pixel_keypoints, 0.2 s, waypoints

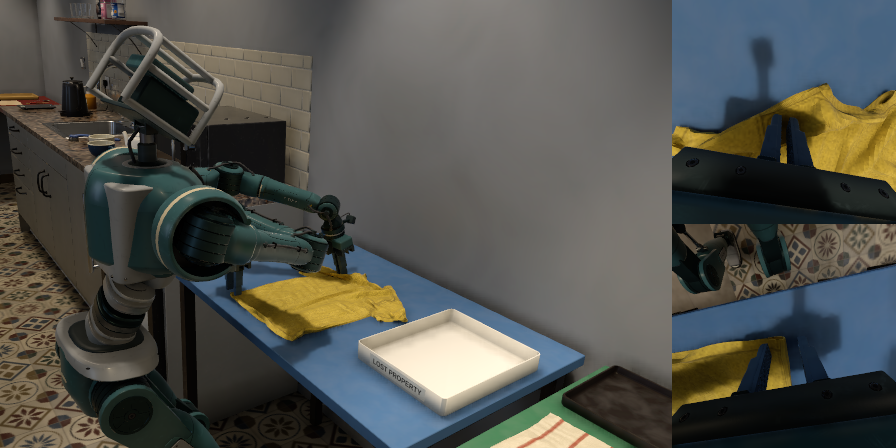R -283 177 1632, -5 95 31, -62 -28 74, 35. L 17 140 1780, 18 89 41, 61 22 -76, 9. Base. Camera 1507, 5 -95 -31

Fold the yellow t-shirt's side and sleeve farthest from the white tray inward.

R397535501402601501393590501 L498519500508573503504571499
